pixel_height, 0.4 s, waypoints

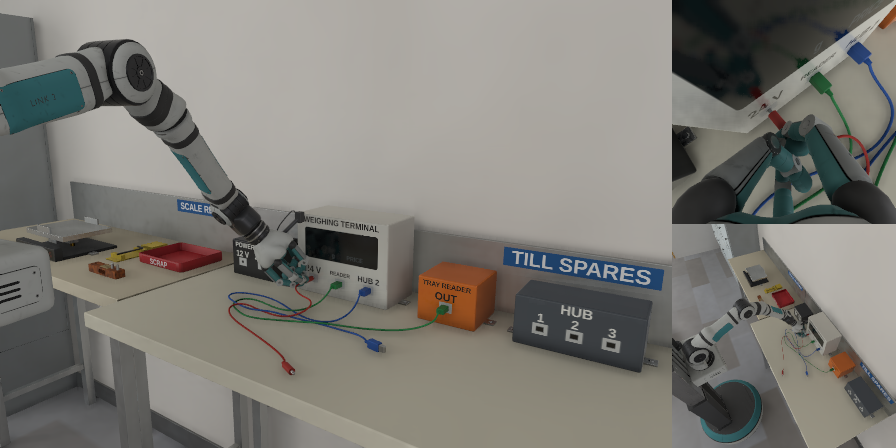R -78 390 1175, 65 74 18, -40 54 -74, 20, tips 0 31 94, -6 2 129, 8 5 141, -9 9 143, 17 6 111. Base. Camera 438, 0 21 98, 100 0 0

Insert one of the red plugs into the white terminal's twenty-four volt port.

R305275050500500500485t500498507i488505484m492496495r509492492l502500499 B500500500
